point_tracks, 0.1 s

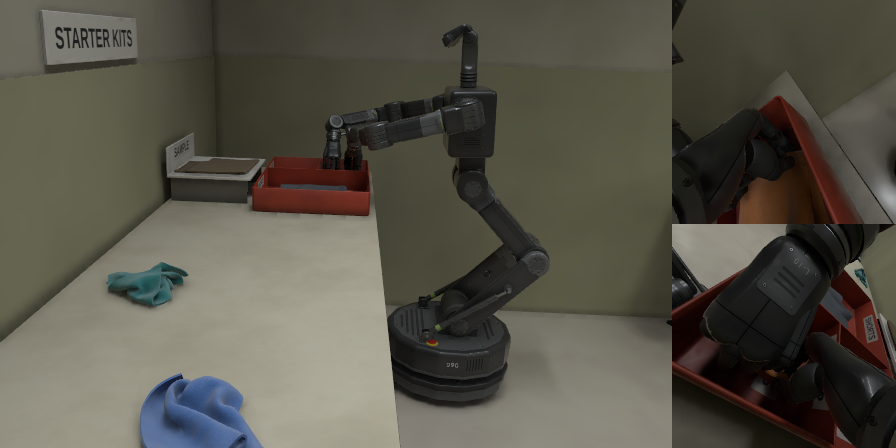R -2 -222 2674, -3 93 35, -2 35 -94, 5, tips 17 33 125, 25 53 126, 4 52 126, -12 47 121, -28 49 110. L 90 -218 2672, -3 96 28, -2 28 -96, 2, tips 13 -31 125, 24 -46 124, 5 -51 127, -13 -48 122, -27 -49 109. Base. Camera 602, 4 -96 -29
0: (335.4, 145.6, 2.631)
1: (334.6, 171.6, 2.685)
2: (334.4, 173.1, 2.662)
3: (0.017, 0.033, 0.125)
4: (0.025, 0.053, 0.126)
5: (0.004, 0.052, 0.126)
6: (-0.012, 0.047, 0.121)
7: (-0.028, 0.049, 0.110)
10: (356.7, 146.0, 2.638)
11: (355.5, 173.7, 2.661)
12: (355.5, 172.7, 2.683)
13: (0.013, -0.031, 0.125)
14: (0.024, -0.046, 0.124)
15: (0.005, -0.051, 0.127)
16: (-0.013, -0.048, 0.122)
17: (-0.027, -0.049, 0.109)
base: (0.000, 0.000, 0.000)

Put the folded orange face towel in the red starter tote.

0: (335.3, 145.6, 2.631)
1: (334.5, 171.7, 2.682)
2: (334.4, 173.0, 2.664)
3: (0.016, 0.039, 0.123)
4: (0.022, 0.054, 0.125)
5: (0.004, 0.058, 0.125)
6: (-0.013, 0.058, 0.122)
7: (-0.029, 0.059, 0.110)
10: (356.8, 145.9, 2.637)
11: (355.7, 173.5, 2.662)
12: (355.6, 172.6, 2.682)
13: (0.016, -0.038, 0.123)
14: (0.022, -0.053, 0.125)
15: (0.004, -0.057, 0.126)
16: (-0.013, -0.058, 0.122)
17: (-0.028, -0.059, 0.110)
